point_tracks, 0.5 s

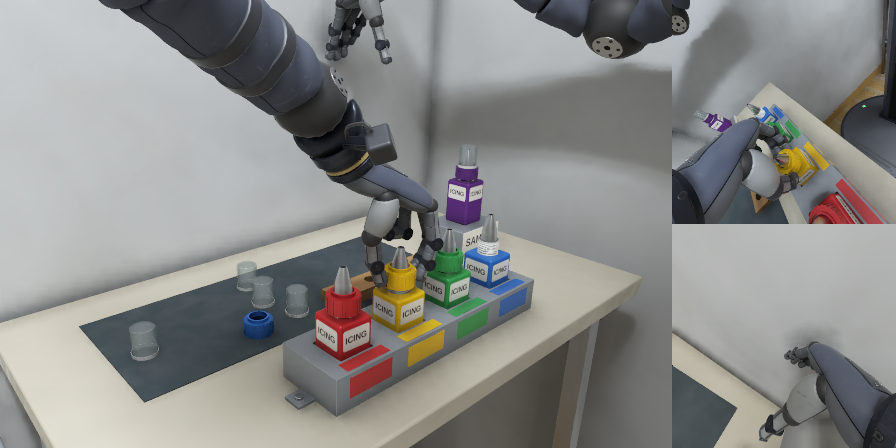R 35 -270 920, 0 94 34, -70 -25 67, 96, tips 15 -12 123, 21 106 124, 4 106 125, -13 107 122, -28 104 102. L 72 53 649, -1 94 34, -88 15 -44, 32, tips 16 -22 124, 24 -70 126, 6 -69 125, -10 -40 66, -21 -39 59. Camera 374, 0 -94 -34
0: (358.2, -28.5, 0.879)
1: (384.4, 55.3, 0.881)
2: (331.6, 51.7, 0.959)
3: (0.015, -0.012, 0.123)
4: (0.021, 0.106, 0.124)
5: (0.004, 0.106, 0.125)
6: (-0.013, 0.107, 0.122)
7: (-0.028, 0.104, 0.102)
10: (403.9, 166.2, 0.608)
11: (378.9, 274.5, 0.638)
12: (417.6, 265.8, 0.661)
13: (0.016, -0.022, 0.124)
14: (0.024, -0.070, 0.126)
15: (0.006, -0.069, 0.125)
16: (-0.010, -0.040, 0.066)
17: (-0.021, -0.039, 0.059)

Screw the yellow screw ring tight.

0: (358.0, -28.4, 0.879)
1: (384.2, 55.4, 0.881)
2: (331.5, 51.8, 0.959)
10: (403.4, 166.5, 0.608)
11: (384.0, 267.3, 0.657)
12: (413.4, 273.3, 0.642)
13: (0.015, -0.036, 0.121)
14: (0.023, -0.063, 0.123)
15: (0.006, -0.063, 0.123)
16: (-0.010, -0.040, 0.060)
17: (-0.020, -0.040, 0.055)
